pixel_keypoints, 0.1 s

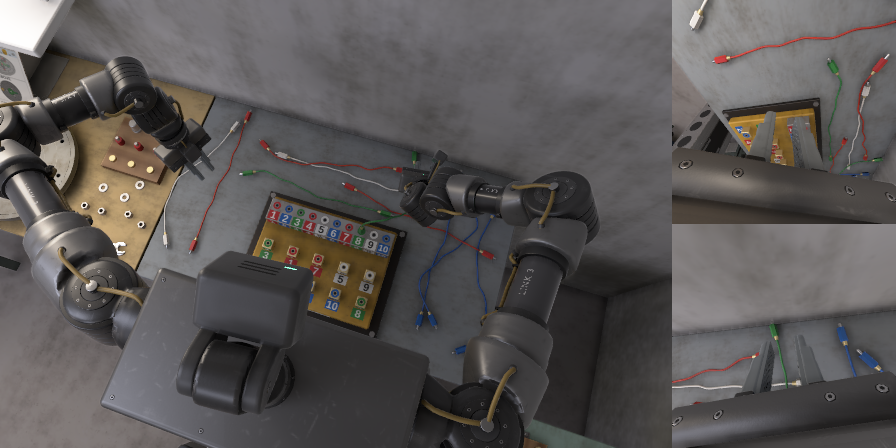R 221 -140 1211, 18 -47 86, 98 19 -11, 26. L -310 -126 1145, 26 48 84, 69 -70 19, 21. Base. Camera 1238, -4 -30 -95

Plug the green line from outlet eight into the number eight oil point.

R582446538572410531590413532 L341371500374410500362428500 B500500500
